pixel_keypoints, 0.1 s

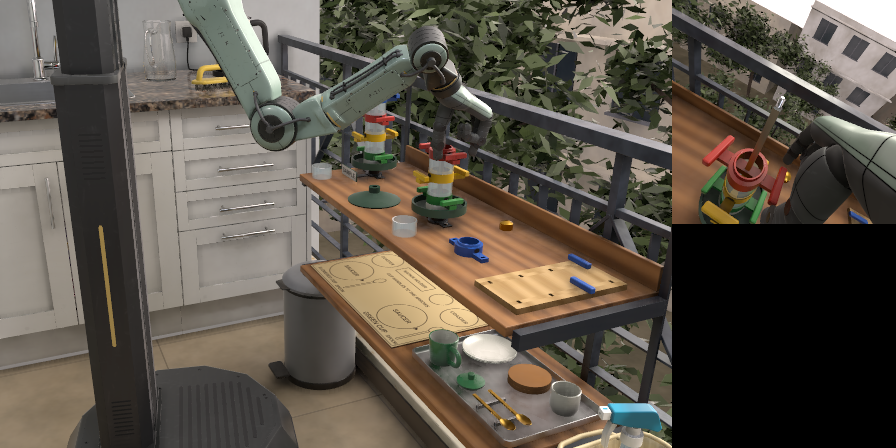R 259 -159 1506, -9 86 50, 91 -14 39, 44, tips 20 12 149, 20 99 150, 8 52 84, -13 49 75. Base. Camera 570, 1 -93 -36

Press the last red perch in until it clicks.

R628310500605391499632386501t500500500i500500500m500500504r500499503 B500500500
